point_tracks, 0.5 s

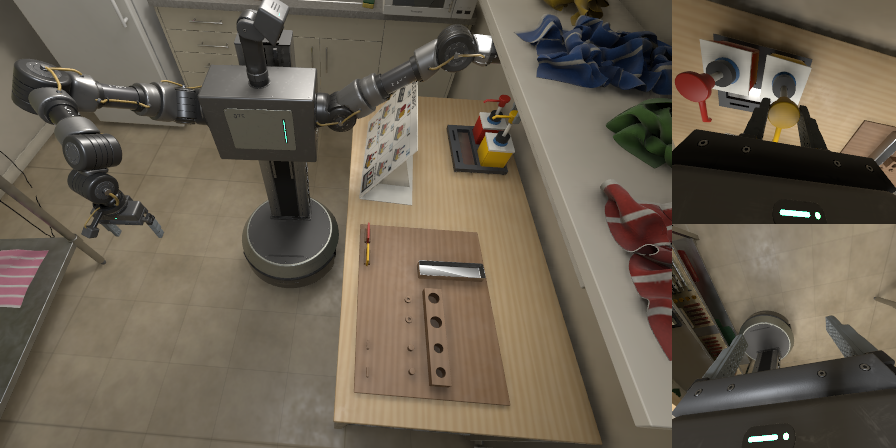R -555 23 919, -2 55 84, -100 -3 0, 110. L 611 -368 1115, -3 55 84, -7 83 -55, 38. Base. Camera 949, 2 -55 -84
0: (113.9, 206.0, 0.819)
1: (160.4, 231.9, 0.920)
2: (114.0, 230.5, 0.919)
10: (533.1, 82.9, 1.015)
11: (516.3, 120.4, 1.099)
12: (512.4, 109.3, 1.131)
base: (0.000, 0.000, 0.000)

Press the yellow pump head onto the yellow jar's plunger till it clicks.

0: (113.9, 206.1, 0.819)
1: (160.4, 232.0, 0.920)
2: (114.0, 230.5, 0.919)
10: (532.6, 84.1, 1.018)
11: (515.6, 120.5, 1.105)
12: (512.3, 111.1, 1.132)
